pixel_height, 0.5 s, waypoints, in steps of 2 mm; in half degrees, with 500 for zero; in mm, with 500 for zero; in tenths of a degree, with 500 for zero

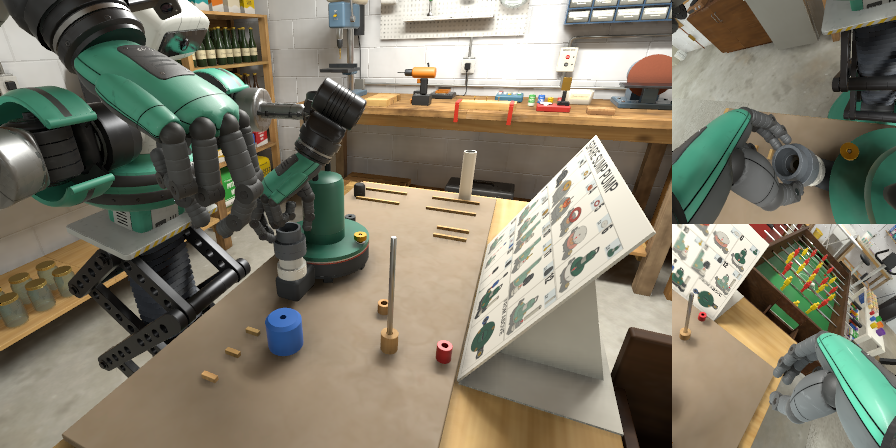R -105 129 292, 0 100 0, 94 0 -34, 16, tips 15 32 124, 24 63 125, 6 62 125, -10 40 66, -22 39 59. L -89 286 582, 6 99 9, 95 -9 29, 48, tips 15 -15 124, 24 -78 126, 6 -78 126, -10 -41 63, -22 -40 58. Base. Camera 1254, -1 43 90, 100 3 0

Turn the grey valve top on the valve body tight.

R215212563500500500501t500500500i500500500m500500500r500500500l501500499 L288227484500372500499t500500500i500500500m500499500r500500503l500500500 B499500500
